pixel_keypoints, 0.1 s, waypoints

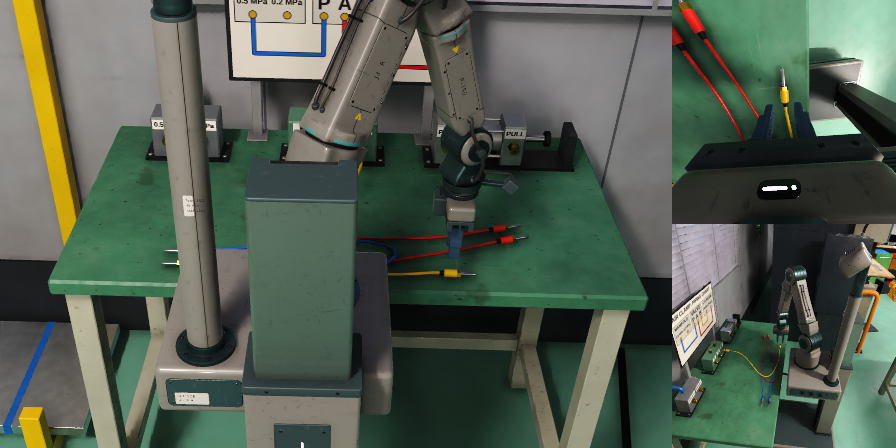R 217 41 1565, -2 82 58, -5 57 -82, 28. Base. Camera 1008, 2 -81 -58

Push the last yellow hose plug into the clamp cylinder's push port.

R622479514615546513617570513 B500500500
